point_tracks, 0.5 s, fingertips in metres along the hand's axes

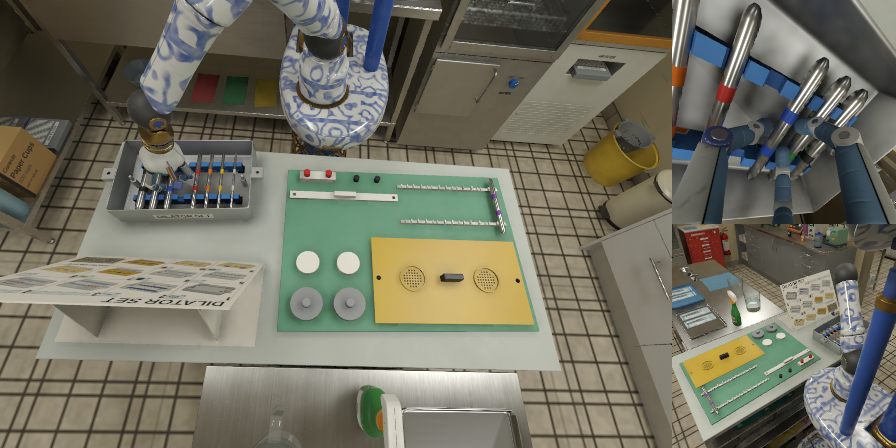R -438 -115 782, -34 40 85, -94 -10 -33, 31, tips 0 -24 147, 20 11 146, -22 11 146. Base. Camera 732, 8 -41 -91
0: (160.2, 150.9, 0.680)
1: (178.2, 180.3, 0.791)
2: (156.2, 177.4, 0.774)
3 thumb: (0.000, -0.024, 0.147)
4 index: (0.020, 0.011, 0.146)
5 middle: (-0.022, 0.011, 0.146)
base: (0.000, 0.000, 0.000)

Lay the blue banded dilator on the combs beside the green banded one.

0: (160.5, 135.7, 0.632)
1: (180.2, 169.1, 0.743)
2: (156.2, 165.8, 0.726)
4 index: (0.020, 0.012, 0.147)
5 middle: (-0.021, 0.013, 0.147)
